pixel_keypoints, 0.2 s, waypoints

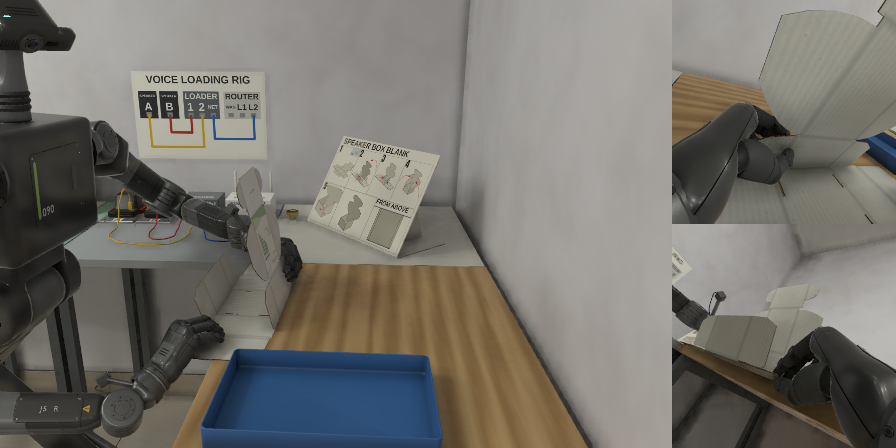R -251 218 1125, 57 0 82, 15 -98 -10, 0, tips 16 41 124, 21 53 125, 4 53 124, -13 53 122, -27 49 109. L -127 111 1302, 12 68 -73, -95 29 11, 0, tips 18 -46 120, 23 -61 125, 5 -60 125, -13 -58 122, -27 -58 109. Base. Camera 555, 0 -95 -31

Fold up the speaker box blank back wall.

R326678502374670502376656502t499527486i498482491m500491496r500498499l501499500 L450516489445572488453569487t500500500i499499500m500500500r500501500l500500500 B500500499
